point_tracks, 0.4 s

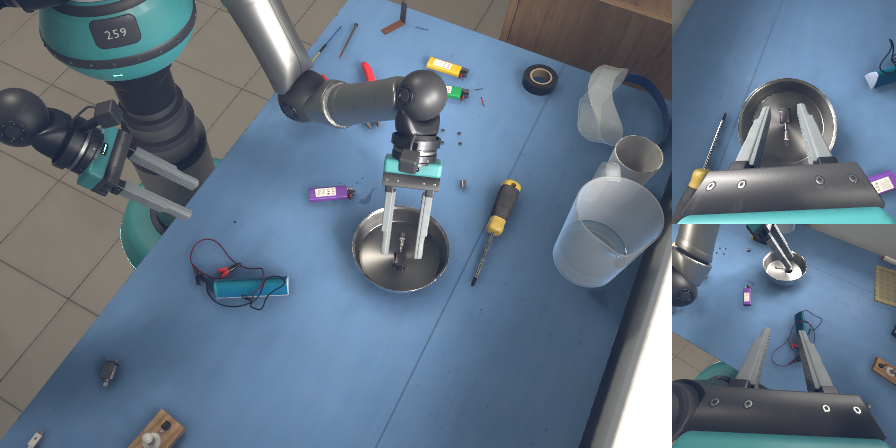R -210 -37 865, 74 39 55, -7 86 -51, 40. L 99 36 939, -9 94 33, -99 -12 9, 38. Camera 885, -1 -51 -86
0: (102.4, 157.4, 0.799)
1: (188.1, 178.5, 0.880)
2: (179.7, 214.3, 0.850)
10: (411.1, 169.7, 0.900)
11: (381.6, 244.3, 0.942)
12: (420.3, 249.2, 0.937)

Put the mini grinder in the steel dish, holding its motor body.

0: (102.4, 157.3, 0.799)
1: (188.2, 178.4, 0.880)
2: (179.8, 214.2, 0.850)
10: (429.6, 124.2, 0.843)
11: (397.3, 205.8, 0.885)
12: (438.6, 210.8, 0.880)
